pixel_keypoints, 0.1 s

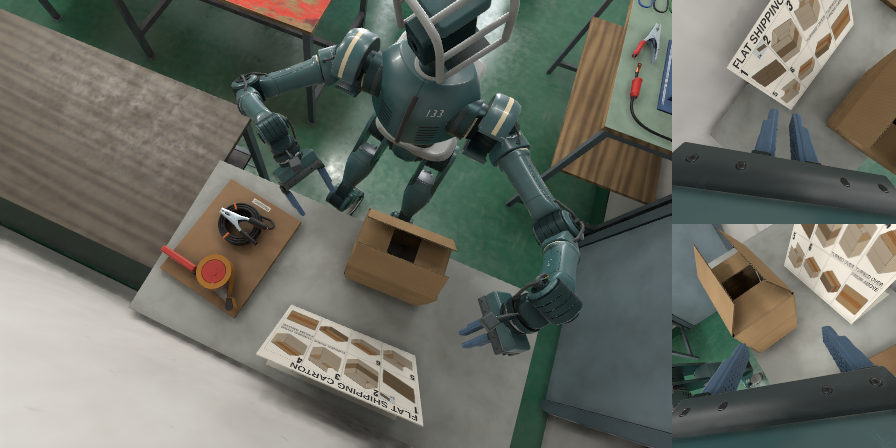R -52 -65 917, 46 75 48, -75 61 -23, 92. L 280 242 746, -44 54 72, -6 -82 57, 16. Base. Camera 1162, 3 -31 -95

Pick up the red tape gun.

R456405500495443500463481500 L675639500 B519467460
